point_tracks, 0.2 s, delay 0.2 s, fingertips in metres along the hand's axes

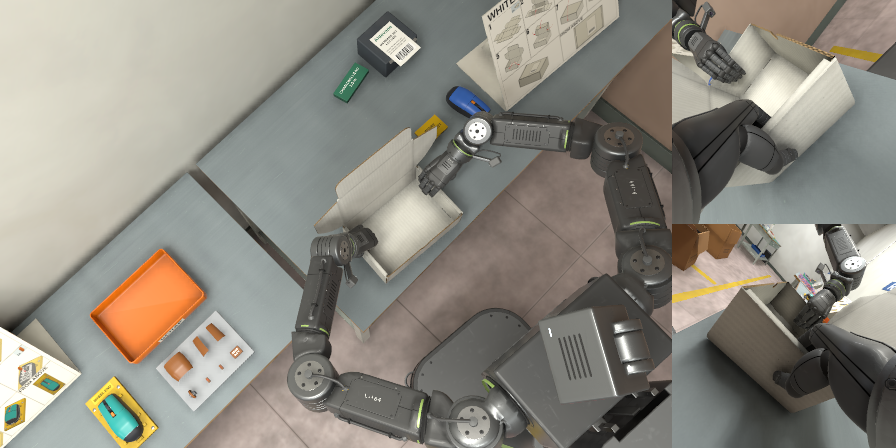R 247 -84 1562, -14 39 91, -70 61 -37, 4, tips 13 34 102, 16 50 104, 3 50 104, -10 52 101, -23 52 92. L 65 67 1546, -5 29 96, -82 54 -20, 4, tips 14 -30 103, 14 -47 103, 3 -47 103, -10 -47 100, -23 -48 91. Base. Camera 1540, -7 -27 -96
0: (448.7, 166.4, 1.453)
1: (437.1, 186.4, 1.567)
2: (431.0, 191.9, 1.558)
3 thumb: (0.013, 0.034, 0.102)
4 index: (0.016, 0.050, 0.104)
5 middle: (0.003, 0.050, 0.104)
6 ring: (-0.010, 0.052, 0.101)
7 little: (-0.023, 0.052, 0.092)
10: (366.4, 237.3, 1.431)
11: (357.6, 252.7, 1.544)
12: (365.4, 247.5, 1.549)
13 thumb: (0.014, -0.030, 0.103)
14 index: (0.014, -0.047, 0.103)
15 middle: (0.003, -0.047, 0.103)
16 ring: (-0.010, -0.047, 0.100)
17 little: (-0.023, -0.048, 0.091)
base: (0.000, 0.000, 0.000)

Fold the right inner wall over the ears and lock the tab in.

0: (445.6, 168.9, 1.453)
1: (435.5, 187.2, 1.568)
2: (430.2, 192.1, 1.561)
3 thumb: (0.016, 0.057, 0.089)
4 index: (0.017, 0.033, 0.097)
5 middle: (0.003, 0.043, 0.101)
7 little: (-0.023, 0.051, 0.092)
10: (366.6, 236.5, 1.431)
11: (356.8, 252.8, 1.543)
12: (366.5, 246.3, 1.549)
13 thumb: (0.014, -0.027, 0.103)
14 index: (0.013, -0.050, 0.103)
15 middle: (0.003, -0.050, 0.103)
16 ring: (-0.010, -0.050, 0.100)
17 little: (-0.023, -0.052, 0.091)
